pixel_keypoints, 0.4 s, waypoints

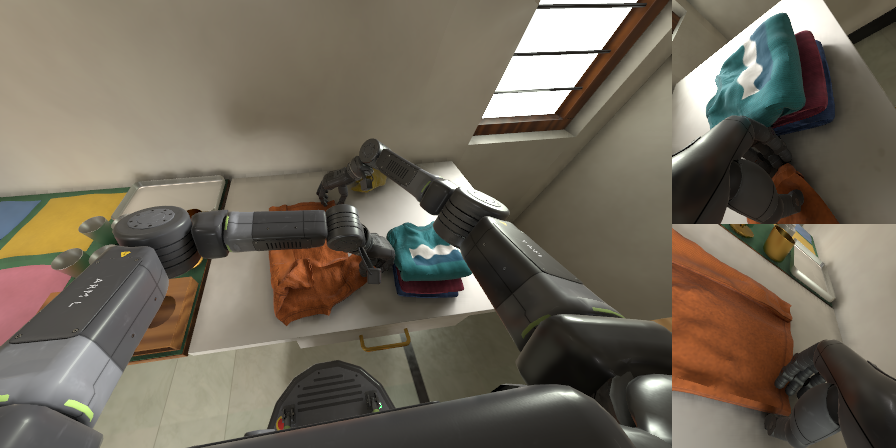R -15 -71 757, -10 63 77, -99 -14 -1, 30, tips 15 22 125, 21 67 126, 4 67 126, -13 68 122, -28 70 109. L 97 124 596, -9 67 74, -92 24 -32, 34, tips 15 -23 124, 21 -72 125, 4 -71 125, -12 -70 122, -28 -72 109. Base. Head -8 48. Camera 1383, 0 -64 -77

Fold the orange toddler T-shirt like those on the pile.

R498427503498470503489467502t500509499i500491500m500491500r500493500l500493500 L546528504527572503540566498t500495500i500506500m500507500r500509500l500508500 B500500500
